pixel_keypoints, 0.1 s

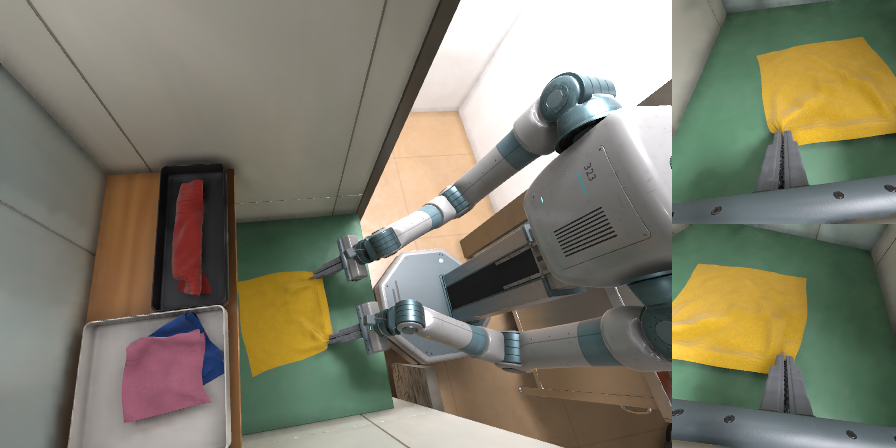R -56 159 1047, -73 42 54, -24 -90 37, 3. L -4 339 975, -73 41 55, -23 -90 36, 3. Base. Camera 1850, 12 -40 -91

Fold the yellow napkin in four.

R513548474484576474482561477 L531654469497660472500677468 B500500500
